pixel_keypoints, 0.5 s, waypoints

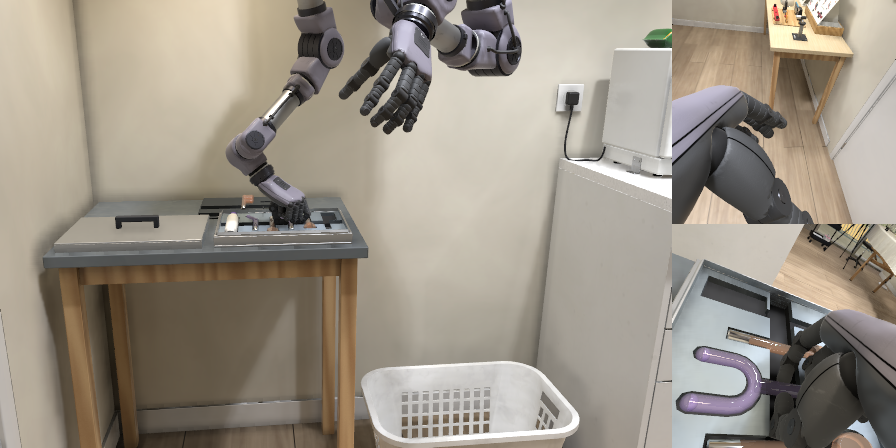R -111 9 1513, 3 93 37, 97 7 -25, 1, tips 15 34 108, 22 56 109, 5 45 63, -12 43 55, -28 40 51. L 32 -170 847, -66 74 13, -29 -41 86, 96, tips 15 12 123, 26 -105 124, 5 -106 125, -16 -106 122, -40 -102 103. Base. Camera 439, 1 -96 -28

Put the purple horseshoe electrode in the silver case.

R452436500449503501461505499t500491501i501507500m500499506r500499505l500499504 L580217500t500500500i500500500m500500500 B500500500
